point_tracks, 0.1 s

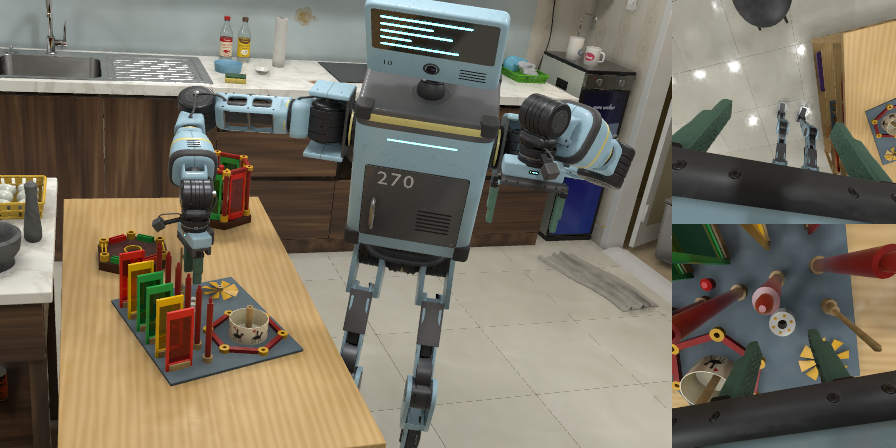R -348 119 1904, -11 91 41, -48 -41 78, 52. L 356 -7 1508, -11 91 40, -98 -16 9, 110. Base. Camera 1025, 11 -91 -41
0: (193.5, 227.3, 1.855)
1: (196.7, 278.9, 1.876)
2: (186.6, 265.2, 1.932)
10: (533.4, 160.7, 1.459)
11: (486.4, 214.0, 1.514)
12: (554.3, 224.8, 1.502)
base: (0.000, 0.000, 0.000)

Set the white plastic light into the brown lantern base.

0: (193.8, 228.0, 1.856)
1: (197.0, 279.6, 1.877)
2: (186.9, 266.0, 1.933)
10: (533.5, 160.5, 1.459)
11: (486.5, 213.8, 1.514)
12: (554.4, 224.6, 1.502)
